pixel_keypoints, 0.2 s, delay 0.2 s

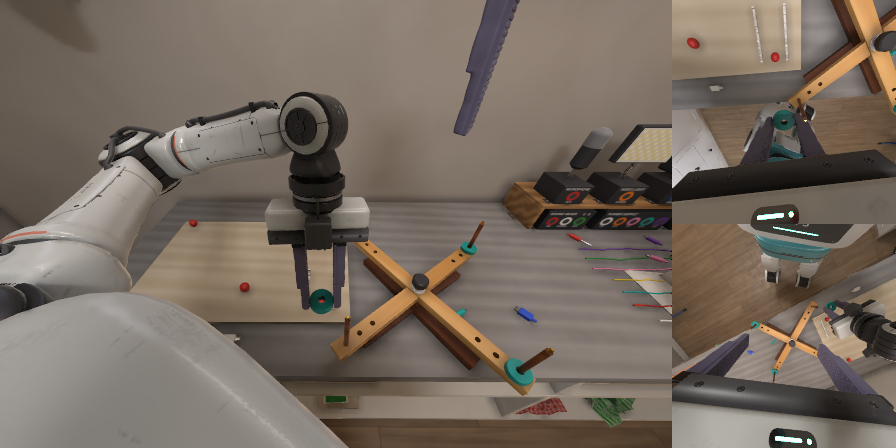R 169 -65 161, 0 76 64, -81 -37 44, 128. L -24 121 365, 0 89 45, 100 -3 6, 39. Base. Head 36 40. Camera 528, 0 -76 -64

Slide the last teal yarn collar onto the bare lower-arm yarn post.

R901060500879400500624339500 L516521421518626417506624429 B500500500
